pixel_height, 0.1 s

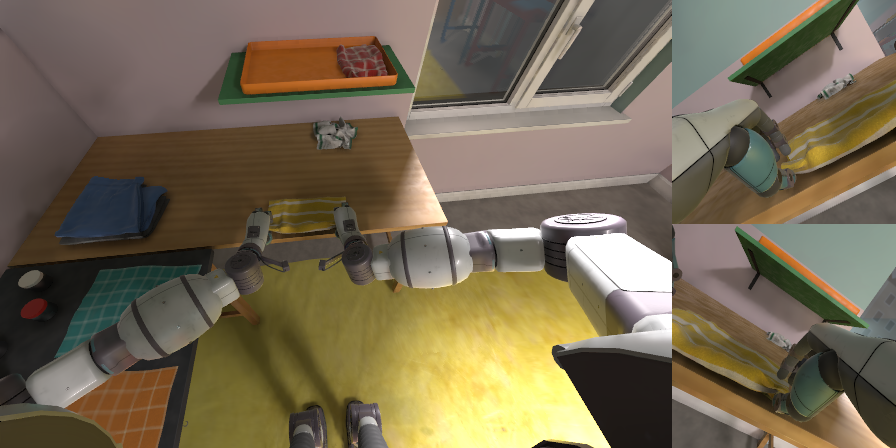R 17 708 511, -7 82 57, -9 -57 82, 24, tips 21 36 153, 30 80 155, 6 80 154. L -234 709 492, -6 82 57, 9 57 -82, 24, tips 21 -36 153, 30 -80 155, 5 -80 155. Base. Head -6 54. Camera 748, 0 81 58, 100 0 0

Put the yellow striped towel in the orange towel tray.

R340221050496497500501t500500500i500500500m500500500 L266226050498500499501t500500500i500500500m500500500 B500500500 E500500
